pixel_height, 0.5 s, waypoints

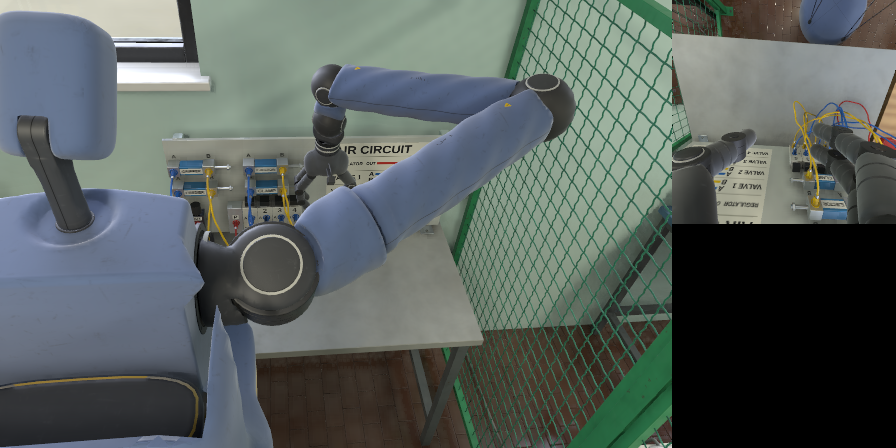R 11 873 1053, -2 99 13, -99 0 -11, 72, tips 0 -48 177, 15 47 178, -15 47 178. Base. Camera 1289, 3 68 74, 100 -5 0

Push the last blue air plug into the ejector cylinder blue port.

R325198417499500499499t500500500i500500500m500500500 B500500500
